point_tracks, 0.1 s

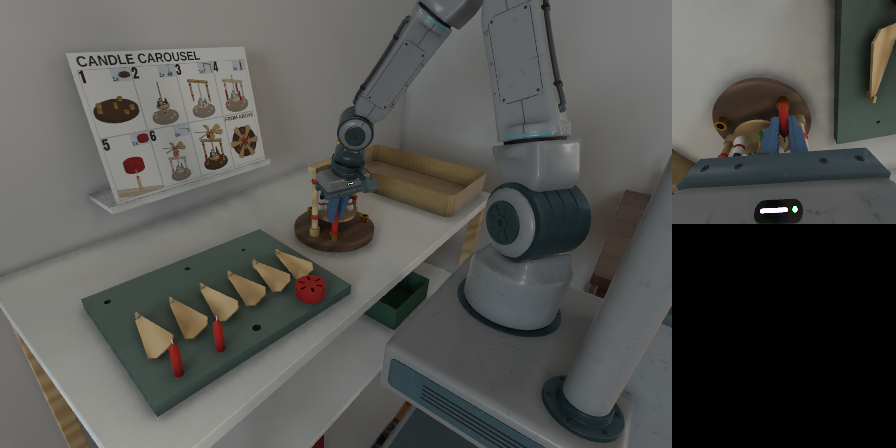R -2 -20 909, -19 76 63, -81 25 -54, 12. Base. Camera 504, 4 -88 -48
0: (344.4, 171.0, 0.833)
1: (339.6, 212.6, 0.917)
2: (328.4, 215.9, 0.900)
base: (0.000, 0.000, 0.000)

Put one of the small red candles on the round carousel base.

0: (344.3, 173.0, 0.836)
1: (337.5, 214.9, 0.916)
2: (330.5, 216.9, 0.905)
